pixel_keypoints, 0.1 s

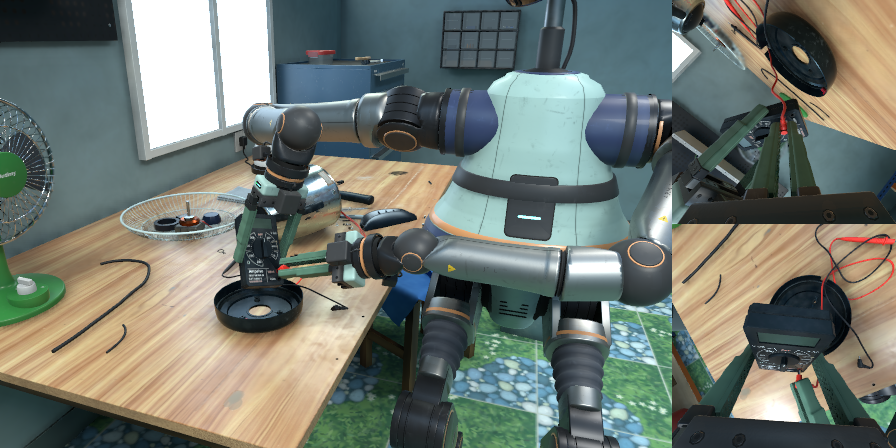R -128 52 866, -31 87 37, 80 4 59, 69. L -81 73 849, -87 15 47, -6 91 -40, 9. Camera 489, 0 -94 -34

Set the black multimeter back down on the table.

R444452501404545507443545497 L521550484456570487457553483
